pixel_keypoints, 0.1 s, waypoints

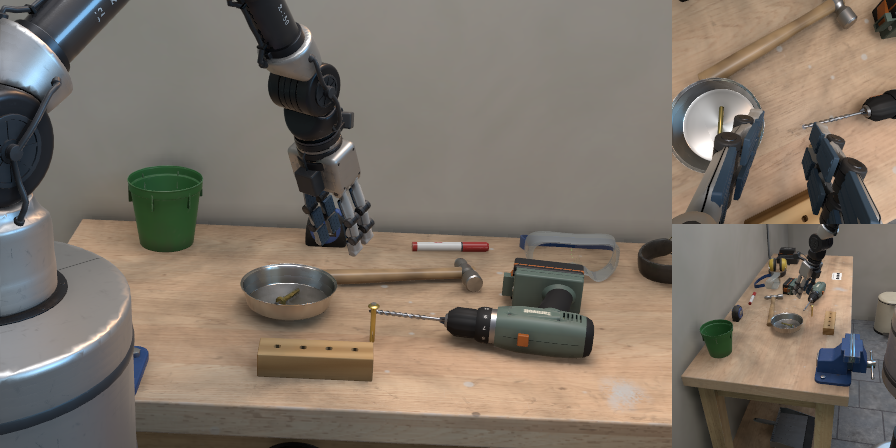R 9 10 1634, 20 74 64, 79 26 -55, 48. Camera 1666, 4 -92 -38

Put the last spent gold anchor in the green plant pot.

R500423488503503492540522490
